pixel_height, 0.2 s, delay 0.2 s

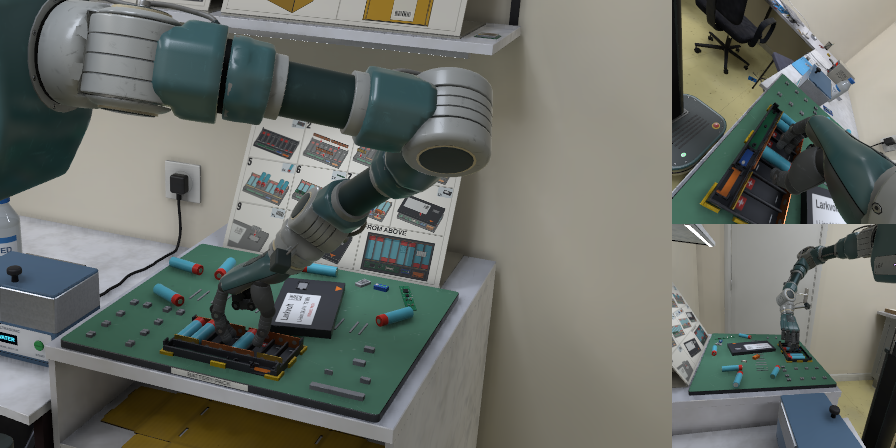R -107 641 1262, -2 100 2, -95 -2 32, 30, tips 15 25 125, 23 69 126, 6 70 126, -10 40 63, -22 39 59. Base. Camera 677, 2 34 94, 100 -4 0

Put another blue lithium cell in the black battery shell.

R243325051500500500501t500501500i500500500m500500500r500500502l500500500 B500500500
